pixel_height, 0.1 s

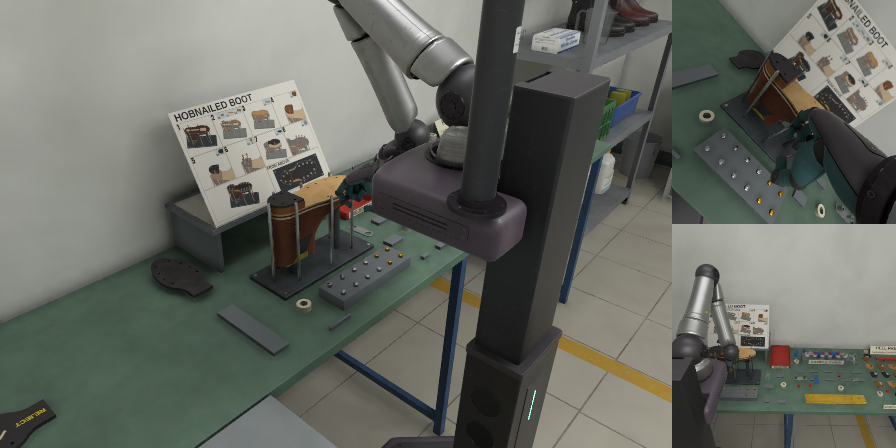R 52 639 1188, -2 100 1, -88 -2 47, 17, tips 17 25 106, 17 70 107, 6 44 74, -10 40 65, -21 39 59. Base. Camera 846, 0 49 87, 100 0 0

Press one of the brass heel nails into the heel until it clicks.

R370227151500511500496t501502500i501495500m500499500r500500501l500499501 B500500500
